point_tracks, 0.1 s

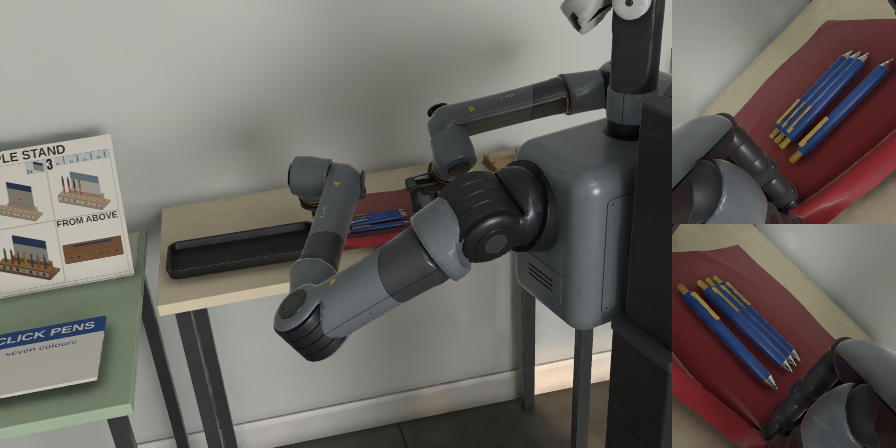R 184 0 1649, 10 87 48, -34 -42 84, 0, tips 16 36 125, 24 52 125, 6 49 125, -13 40 66. L -4 31 1635, 10 87 48, -6 49 -87, 0, tips 16 -36 125, 24 -50 125, 6 -48 125, -13 -40 66. Base. Camera 1622, -11 -87 -48
0: (422.1, 170.0, 1.591)
1: (427.2, 225.3, 1.640)
2: (423.0, 221.1, 1.657)
3: (0.016, 0.036, 0.125)
4: (0.024, 0.052, 0.125)
5: (0.006, 0.049, 0.125)
6: (-0.013, 0.040, 0.066)
10: (326.7, 185.5, 1.577)
11: (332.9, 240.9, 1.626)
12: (333.5, 236.0, 1.644)
13: (0.016, -0.036, 0.125)
14: (0.024, -0.050, 0.125)
15: (0.006, -0.048, 0.125)
16: (-0.013, -0.040, 0.066)
base: (0.000, 0.000, 0.000)

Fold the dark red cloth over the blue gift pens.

0: (421.3, 163.5, 1.591)
1: (426.5, 218.9, 1.640)
2: (422.3, 214.8, 1.657)
3: (0.019, 0.054, 0.118)
4: (0.023, 0.042, 0.122)
5: (0.006, 0.040, 0.121)
6: (-0.013, 0.040, 0.064)
10: (325.1, 178.8, 1.576)
11: (331.3, 234.5, 1.625)
12: (331.9, 229.6, 1.643)
13: (0.020, -0.065, 0.112)
14: (0.023, -0.034, 0.118)
15: (0.006, -0.035, 0.117)
16: (-0.013, -0.040, 0.063)
